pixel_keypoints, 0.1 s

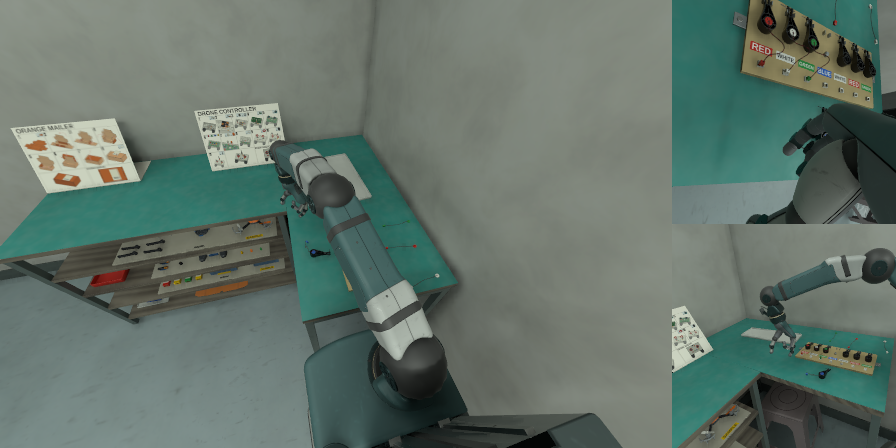R -175 -60 890, -46 56 70, 80 59 5, 47, tips 15 4 123, 16 89 124, 6 43 74. Base. Head -14 49. Camera 746, 0 -66 -75

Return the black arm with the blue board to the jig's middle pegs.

R467454491453479498463491489t501512487i500488484m500500500 B500500500
